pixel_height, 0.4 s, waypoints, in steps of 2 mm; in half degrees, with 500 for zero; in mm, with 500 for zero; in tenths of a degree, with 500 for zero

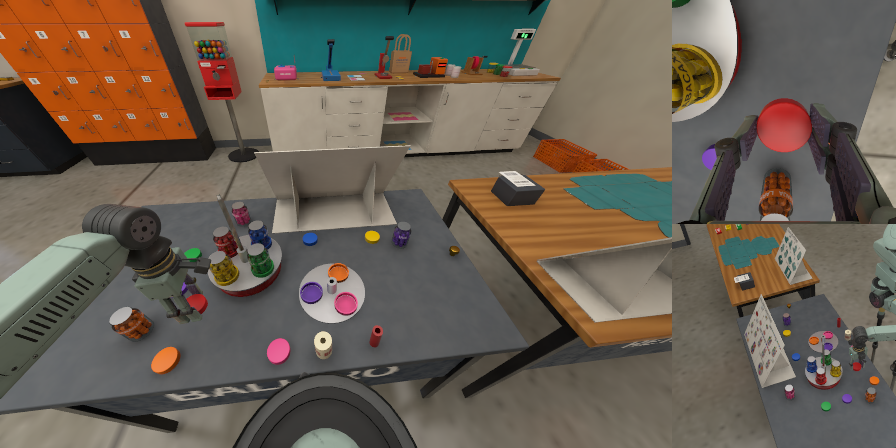R -334 488 259, 0 100 0, 19 0 -98, 52. Base. Camera 1354, 0 68 74, 100 0 0

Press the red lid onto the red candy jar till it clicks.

R193241481500500500491 B500500500
